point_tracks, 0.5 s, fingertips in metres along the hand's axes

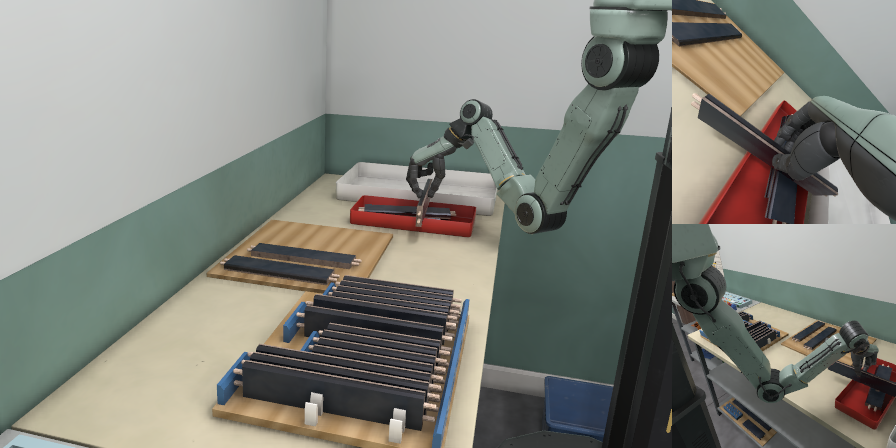R 258 -94 1838, -1 92 39, -97 -10 21, 10, tips 20 41 148, 31 70 150, 8 70 150, -13 49 72. Base. Camera 1443, 2 -94 -33
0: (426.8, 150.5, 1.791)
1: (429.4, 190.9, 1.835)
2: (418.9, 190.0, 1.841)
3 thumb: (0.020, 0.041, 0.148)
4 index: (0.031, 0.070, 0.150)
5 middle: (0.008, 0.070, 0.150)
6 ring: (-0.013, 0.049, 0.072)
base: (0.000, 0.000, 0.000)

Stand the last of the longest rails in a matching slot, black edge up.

0: (420.7, 157.0, 1.671)
1: (421.2, 199.7, 1.718)
2: (413.8, 199.4, 1.718)
3 thumb: (0.021, 0.057, 0.143)
4 index: (0.029, 0.061, 0.147)
5 middle: (0.007, 0.061, 0.146)
6 ring: (-0.013, 0.051, 0.068)
